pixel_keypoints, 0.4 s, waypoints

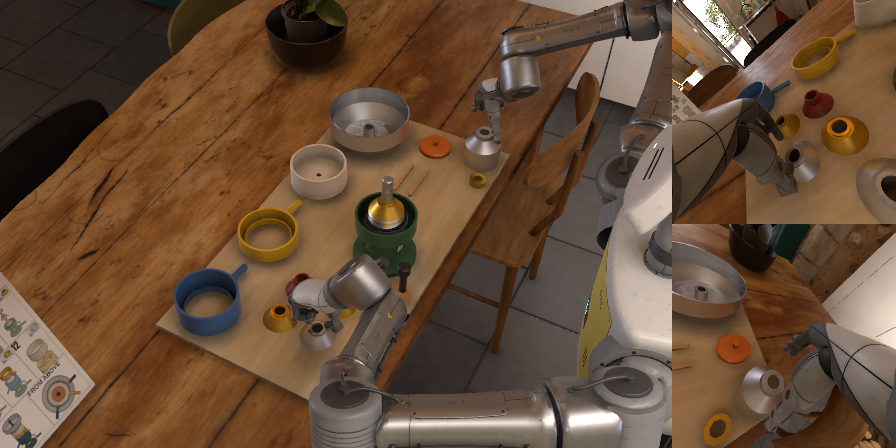R 352 -238 1972, 1 69 72, -18 -71 68, 104, tips 9 -11 133, 25 111 135, 7 113 135, -11 44 72. L -39 192 1661, 1 69 72, 87 35 -35, 24, tips 15 -23 122, 17 -78 123, 7 -47 80, -11 -43 71. Base. Camera 1396, -1 -69 -72

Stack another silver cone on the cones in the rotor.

R654285500656372500640323500t501501500i500502499m500500500r500500500 L477595509487658509471646508t500499500i500501500m500500500r500500500 B499500500
